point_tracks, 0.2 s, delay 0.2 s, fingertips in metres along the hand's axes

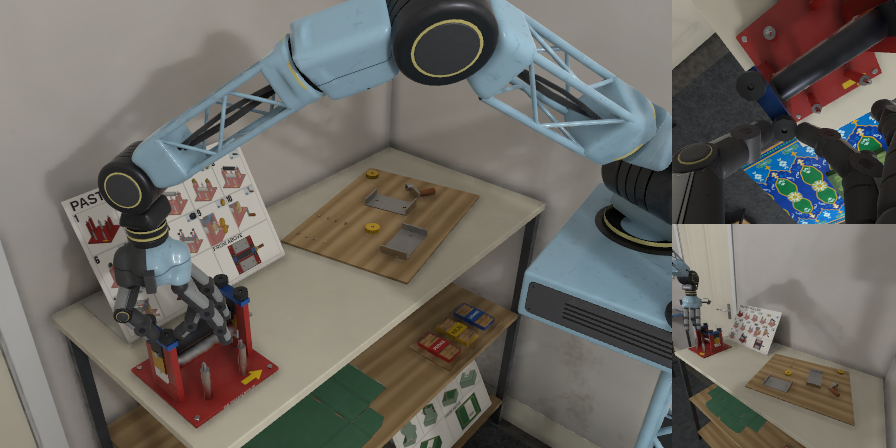R -278 171 1042, 0 85 52, 98 -10 15, 21, tips 0 -23 176, 30 95 176, 0 22 178, -30 95 176. Camera 1707, -1 -85 -52
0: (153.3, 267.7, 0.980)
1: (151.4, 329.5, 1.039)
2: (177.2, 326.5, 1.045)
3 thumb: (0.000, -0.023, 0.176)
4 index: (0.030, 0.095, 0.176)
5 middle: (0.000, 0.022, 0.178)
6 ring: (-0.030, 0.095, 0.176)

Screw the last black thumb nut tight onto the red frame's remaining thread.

0: (153.6, 267.7, 0.979)
1: (151.9, 327.7, 1.043)
2: (178.1, 328.1, 1.042)
3 thumb: (0.000, -0.024, 0.176)
5 middle: (0.000, 0.023, 0.178)
